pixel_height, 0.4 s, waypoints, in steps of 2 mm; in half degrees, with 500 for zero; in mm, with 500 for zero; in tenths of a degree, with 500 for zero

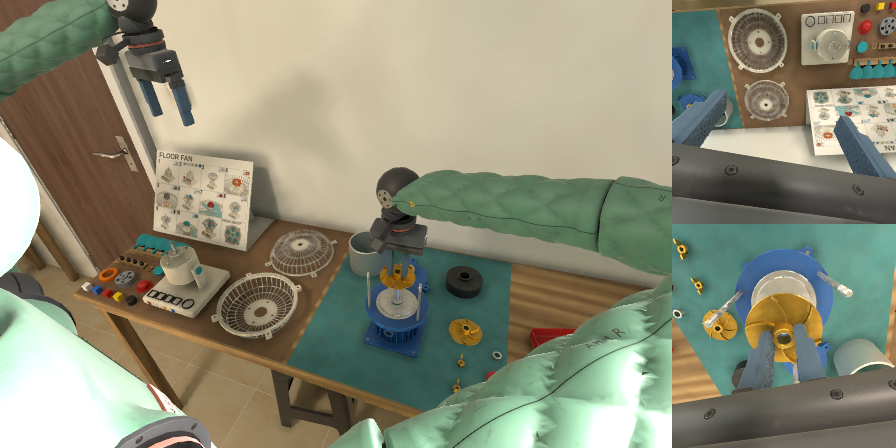R 91 580 602, 0 100 0, -93 0 38, 21. L -358 237 739, 0 100 0, -78 0 63, 110. Base. Camera 1571, -5 59 81, 100 8 0

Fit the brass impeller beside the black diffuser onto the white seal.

R397270493500500500489 L170113667 B500500500
